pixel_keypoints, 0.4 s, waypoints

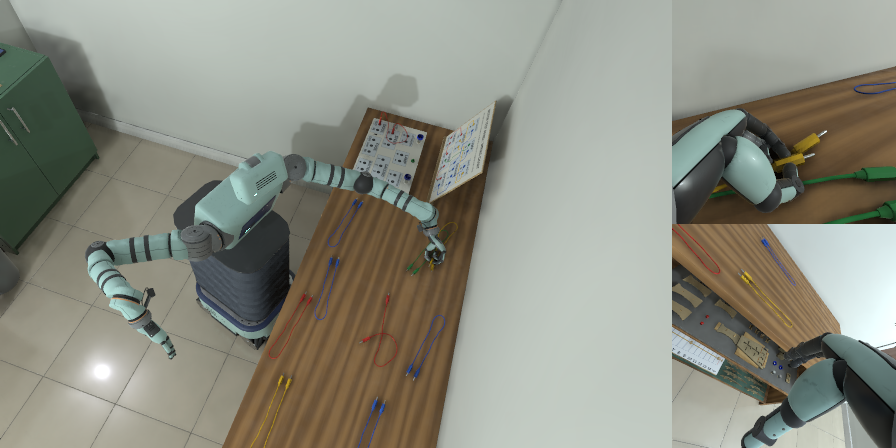R -538 372 1430, -16 64 75, 80 53 -28, 81, tips 13 -10 103, 18 89 104, 3 90 105. L 386 158 1873, -36 90 23, -89 -41 21, 1, tips 15 -27 91, 16 -46 92, 5 -37 55. Base. Camera 1615, 6 -56 -83

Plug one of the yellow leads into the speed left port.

R321651500315664500337693500 L606516499592555498595557499t503476485i505522482m500499498 B500500500
